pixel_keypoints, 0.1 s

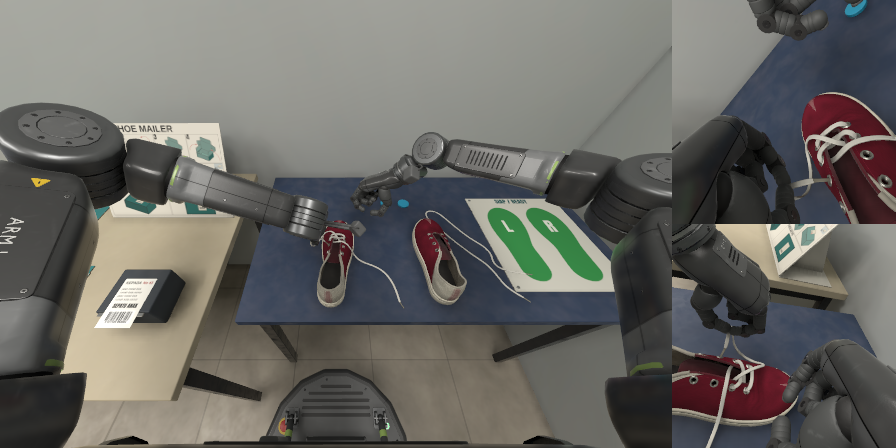R 85 -27 614, -13 81 57, -88 -36 31, 5, tips 17 32 106, 18 61 108, 7 43 74, -10 40 66, -21 39 59. L -54 38 625, -13 64 76, -12 75 -65, 0, tips 18 -39 107, 20 -52 109, 6 -43 68, -10 -41 60, -22 -40 55. Base. Head 0 46. Camera 600, 0 -65 -76

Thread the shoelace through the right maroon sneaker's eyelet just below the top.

R540422500533485502527482498t500500500i500500500m500500500r500500500l500500500 L484476502480524501481516501t500497499i500503498m500500499r500500500l500500500 B500500500
